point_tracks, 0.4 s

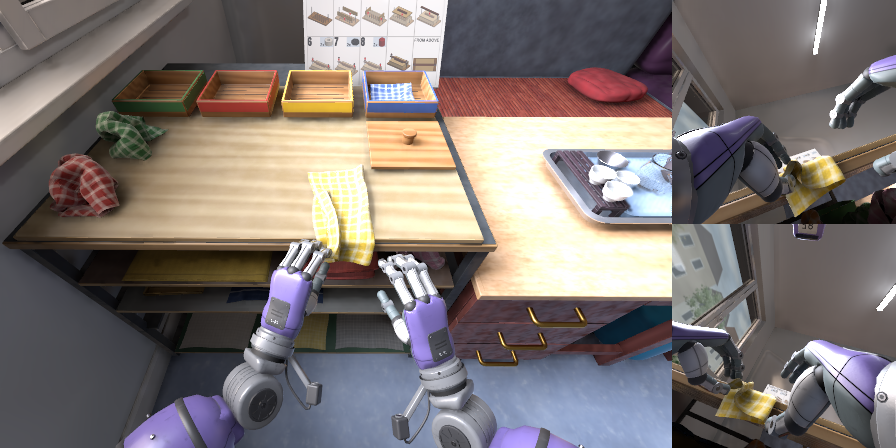R 82 95 479, -42 -52 75, 0 -82 -57, 59, tips 15 10 124, 21 84 125, 4 84 125, -12 85 122. L -21 64 504, 43 -48 76, 0 85 53, 17, tips 16 -32 122, 21 -63 124, 4 -66 125, -13 -68 122. Base. Head 0 50. Camera 434, 0 -64 -77
0: (433.3, 340.9, 0.390)
1: (382.3, 297.1, 0.502)
2: (387.2, 262.9, 0.457)
3: (0.015, 0.010, 0.124)
4: (0.021, 0.084, 0.125)
5: (0.004, 0.084, 0.125)
6: (-0.012, 0.085, 0.122)
10: (283.5, 308.7, 0.412)
11: (323.2, 268.1, 0.514)
12: (322.7, 251.3, 0.494)
13: (0.016, -0.032, 0.122)
14: (0.021, -0.063, 0.124)
15: (0.004, -0.066, 0.125)
16: (-0.013, -0.068, 0.122)
base: (0.000, 0.000, 0.000)
head: (0.002, 0.872)

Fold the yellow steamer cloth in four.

0: (433.3, 341.0, 0.390)
1: (382.3, 297.2, 0.502)
2: (387.2, 262.8, 0.456)
3: (0.015, 0.009, 0.124)
10: (287.2, 303.0, 0.418)
11: (325.7, 265.9, 0.522)
12: (325.3, 245.1, 0.497)
13: (0.015, -0.026, 0.124)
14: (0.021, -0.068, 0.126)
15: (0.004, -0.068, 0.126)
16: (-0.013, -0.069, 0.122)
head: (0.001, 0.872)
